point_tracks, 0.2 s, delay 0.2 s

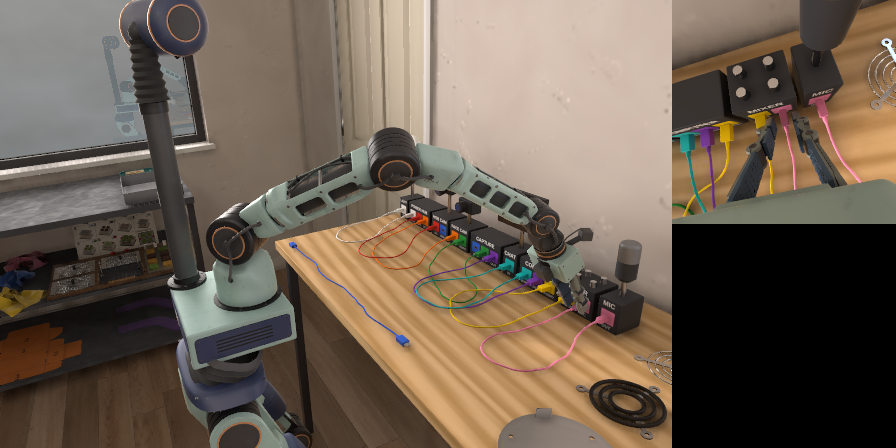R 564 182 1170, 52 70 50, 41 31 -86, 29. Base. Camera 685, -6 -93 -36
0: (558.5, 266.8, 1.111)
1: (564.9, 295.4, 1.191)
2: (581.9, 304.5, 1.149)
base: (0.000, 0.000, 0.000)

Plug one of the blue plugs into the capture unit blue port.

0: (535.9, 255.3, 1.098)
1: (545.6, 287.9, 1.172)
2: (559.7, 297.6, 1.128)
